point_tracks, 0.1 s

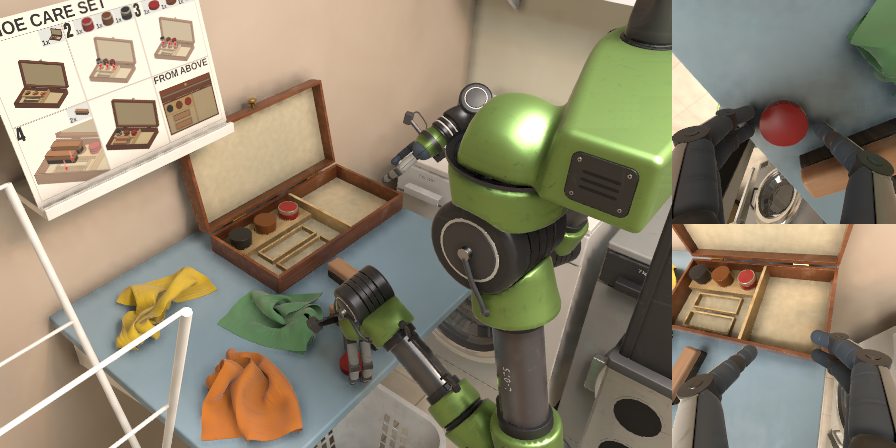R 136 -125 1508, -62 47 63, 41 -48 77, 59, tips 0 -39 146, 12 37 147, -12 38 146. L 33 255 1214, 1 81 58, -21 -57 80, 65, tips 0 42 145, 12 -40 147, -12 -40 147. Base. Camera 1815, -1 -81 -59
0: (430.2, 141.0, 1.432)
1: (387.4, 176.4, 1.477)
2: (399.0, 162.2, 1.538)
3: (0.000, -0.039, 0.146)
4: (0.012, 0.037, 0.147)
5: (-0.012, 0.038, 0.146)
10: (352.8, 311.9, 1.144)
11: (347.4, 342.8, 1.248)
12: (357.8, 376.0, 1.180)
13: (0.000, 0.042, 0.145)
14: (0.012, -0.040, 0.147)
15: (-0.012, -0.040, 0.147)
base: (0.000, 0.000, 0.000)

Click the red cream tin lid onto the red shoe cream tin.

0: (430.0, 140.9, 1.432)
1: (387.2, 176.4, 1.477)
2: (398.9, 162.2, 1.538)
5: (-0.012, 0.037, 0.146)
10: (352.9, 312.2, 1.144)
11: (347.6, 343.1, 1.248)
12: (357.9, 376.0, 1.181)
13: (0.000, 0.040, 0.145)
14: (0.012, -0.039, 0.147)
15: (-0.012, -0.039, 0.147)
